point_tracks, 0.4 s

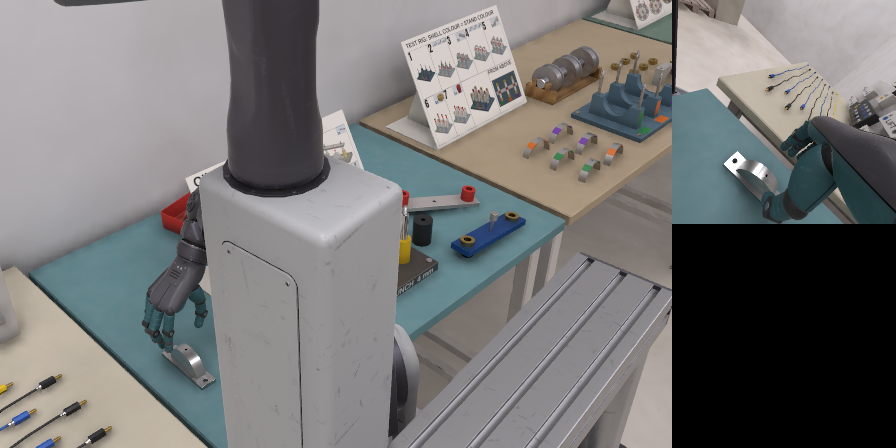R -273 193 1393, -1 83 56, -61 44 -66, 61, tips 15 9 122, 21 85 123, 4 85 123, -13 85 119, -28 87 105. Base. Camera 1858, 0 -82 -57
0: (174.2, 278.5, 1.326)
1: (197.9, 320.0, 1.420)
2: (164.3, 344.2, 1.367)
3: (0.015, 0.009, 0.122)
4: (0.021, 0.085, 0.123)
5: (0.004, 0.085, 0.123)
6: (-0.013, 0.085, 0.119)
7: (-0.028, 0.087, 0.105)
base: (0.000, 0.000, 0.000)

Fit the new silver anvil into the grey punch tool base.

0: (178.8, 302.8, 1.354)
1: (199.0, 344.1, 1.443)
2: (171.9, 364.4, 1.399)
3: (0.015, 0.015, 0.122)
4: (0.021, 0.077, 0.123)
5: (0.004, 0.075, 0.122)
6: (-0.013, 0.076, 0.119)
7: (-0.028, 0.082, 0.107)
